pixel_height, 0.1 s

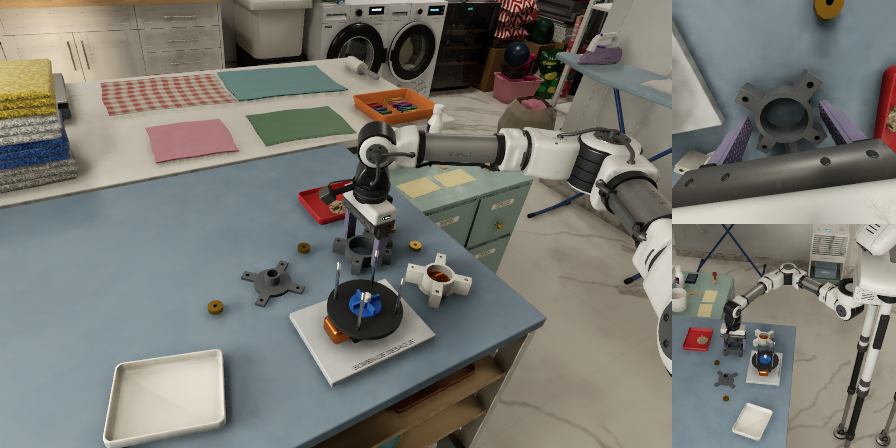R 95 554 676, 0 100 0, -50 1 86, 88. Base. Camera 582, 4 60 80, 100 -7 0

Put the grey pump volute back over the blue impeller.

R361249019500500500500 B500500500
